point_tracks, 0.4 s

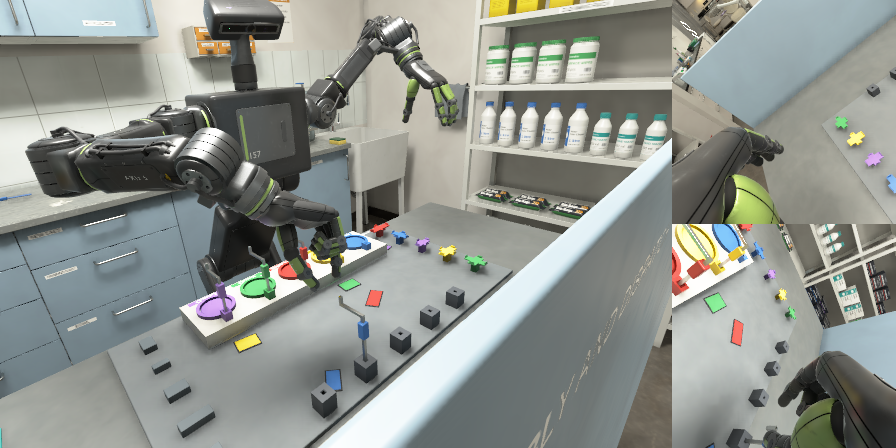R -17 75 534, 36 93 6, 73 -32 60, 15, tips 15 26 125, 15 67 125, 6 44 74, -10 40 66, -22 39 59. L 218 -256 890, 6 92 39, -67 -25 70, 96, tips 15 12 123, 21 -106 124, 4 -106 125, -13 -107 122, -28 -104 102. Base. Camera 423, -6 -92 -39
0: (293.7, 197.3, 0.526)
1: (314.3, 278.7, 0.523)
2: (332.2, 269.1, 0.544)
3: (0.015, 0.026, 0.125)
4: (0.015, 0.067, 0.125)
5: (0.006, 0.044, 0.074)
6: (-0.010, 0.040, 0.066)
7: (-0.022, 0.039, 0.059)
10: (425.8, 65.1, 0.843)
11: (405.1, 117.3, 0.931)
12: (444.9, 119.7, 0.849)
13: (0.015, 0.012, 0.123)
14: (0.021, -0.106, 0.124)
15: (0.004, -0.106, 0.125)
16: (-0.013, -0.107, 0.122)
17: (-0.028, -0.104, 0.102)
base: (0.000, 0.000, 0.000)

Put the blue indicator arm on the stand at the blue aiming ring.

0: (318.5, 213.1, 0.500)
1: (340.5, 299.3, 0.494)
2: (358.4, 288.7, 0.515)
4: (0.015, 0.067, 0.126)
6: (-0.010, 0.040, 0.065)
7: (-0.021, 0.039, 0.059)
10: (426.0, 65.1, 0.844)
11: (405.3, 117.3, 0.931)
12: (445.0, 119.7, 0.849)
